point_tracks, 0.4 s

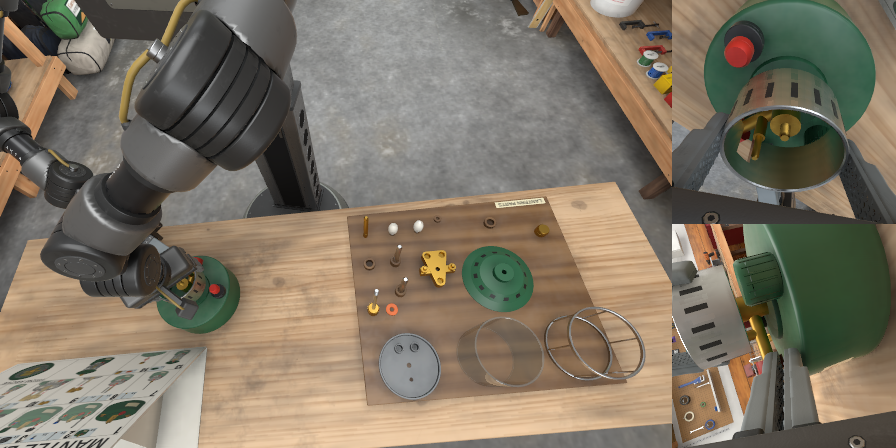R -352 76 715, 83 55 0, -19 29 94, 3. L -312 112 638, -12 24 96, -78 58 -24, 82. Base. Camera 735, -6 -45 -89
0: (130.2, 227.4, 0.715)
1: (174.0, 256.4, 0.704)
2: (176.9, 258.5, 0.726)
10: (150.1, 274.6, 0.523)
11: (152.6, 296.3, 0.626)
12: (199.1, 264.3, 0.651)
base: (0.000, 0.000, 0.000)

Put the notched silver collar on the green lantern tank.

0: (130.1, 228.3, 0.717)
1: (173.6, 257.5, 0.705)
2: (176.9, 259.7, 0.730)
10: (155.8, 278.0, 0.538)
11: (159.5, 297.2, 0.642)
12: (200.3, 268.7, 0.664)
